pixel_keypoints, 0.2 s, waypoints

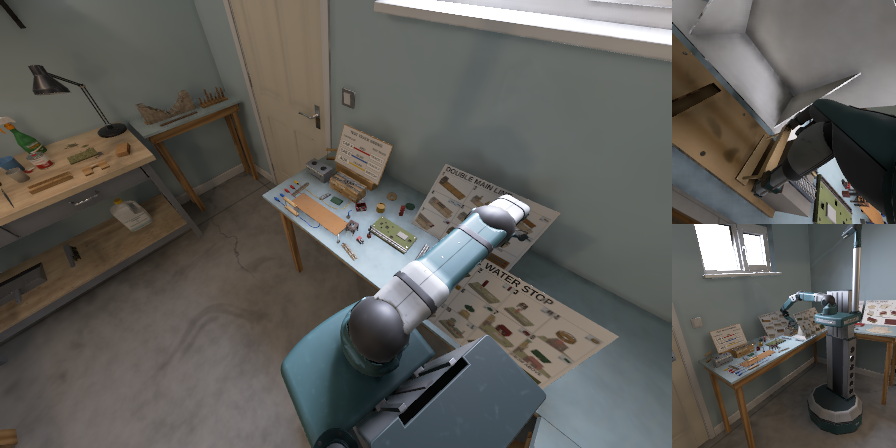R 514 145 884, -12 55 83, -66 58 -48, 63, tips 15 -8 124, 15 96 127, 6 45 63. Base. Camera 858, 0 -62 -78

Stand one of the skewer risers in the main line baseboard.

R650532503633545499626563506t500519503i501484502m500500500 B500500500
